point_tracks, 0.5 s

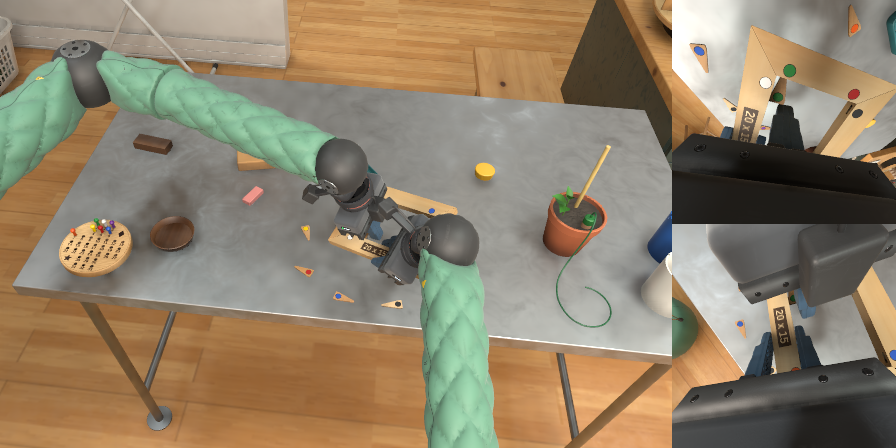R 87 54 959, -36 12 92, 51 -81 31, 30. L 75 16 1004, 33 52 79, 42 -83 37, 0. Camera 867, 2 -65 -76
0: (416.4, 247.4, 0.848)
1: (376.3, 263.9, 0.951)
2: (389.4, 241.3, 0.966)
10: (355.9, 196.5, 0.909)
11: (376.7, 227.1, 1.007)
12: (372.6, 235.9, 1.000)

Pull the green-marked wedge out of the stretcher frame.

0: (416.5, 247.5, 0.847)
1: (380.4, 257.1, 0.955)
2: (385.8, 247.8, 0.961)
10: (353.4, 194.3, 0.917)
11: (374.1, 225.2, 1.015)
12: (369.9, 233.8, 1.008)
